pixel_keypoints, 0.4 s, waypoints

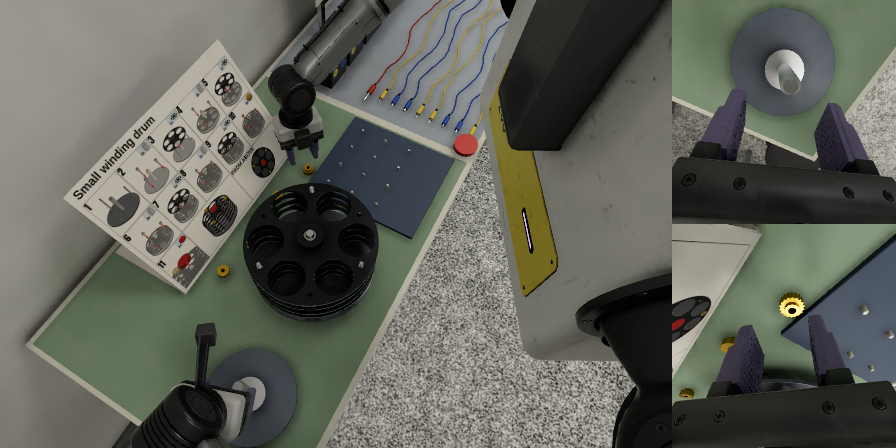R -76 -160 1002, 5 57 82, 94 -32 16, 42. L -166 261 673, 7 17 98, 98 16 -9, 62. Base. Camera 880, -1 -46 -89

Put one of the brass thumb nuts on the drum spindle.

R456331514454401509475380518 L360788500 B500500500
